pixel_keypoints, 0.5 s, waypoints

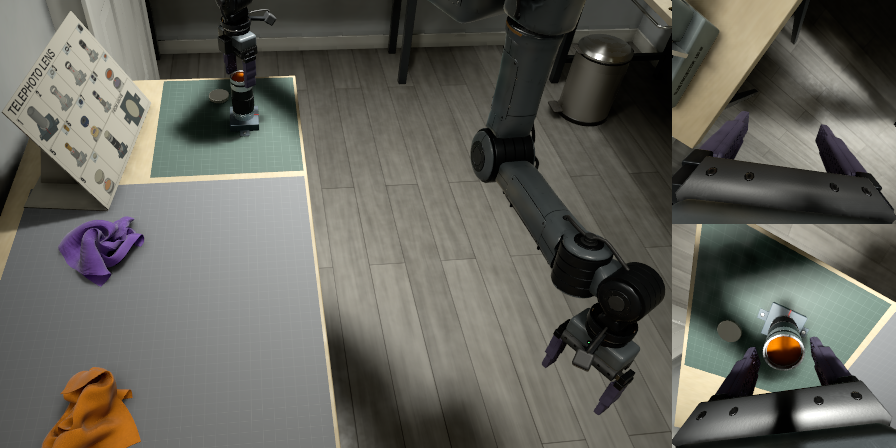R -240 -374 1567, -3 70 71, 66 55 -52, 71. L 388 253 1006, -12 76 64, -59 -57 57, 94. Base. Camera 1008, 4 -70 -71

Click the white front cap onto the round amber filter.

R392181492387237493408260492 B500500500
